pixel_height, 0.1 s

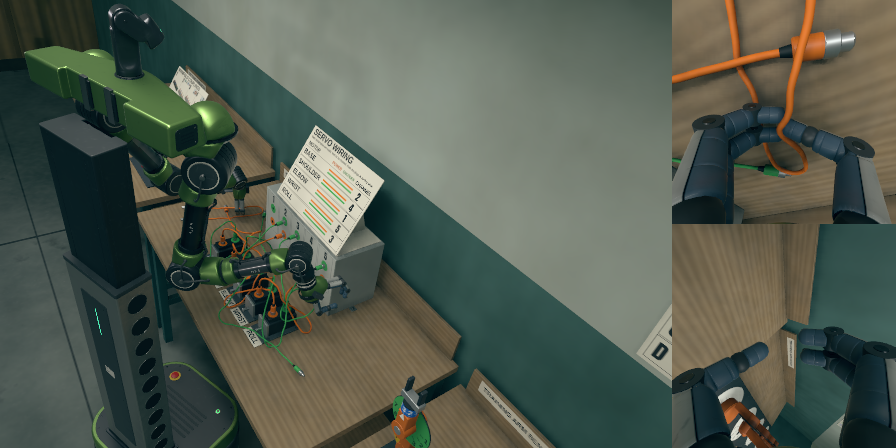R 145 1124 1133, 79 57 23, 47 -81 36, 30, tips 0 -24 129, 12 22 130, -12 23 130. L -277 1345 1867, 7 100 1, -6 0 100, 0, tips 0 5 126, 12 -7 129, -12 -6 129. Base. Camera 1359, 7 59 81, 99 -11 0

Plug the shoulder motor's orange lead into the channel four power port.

R340300235t500500500i500500500m500500500 L239203042502507499500t500484488i500515491m500515491 B500500500
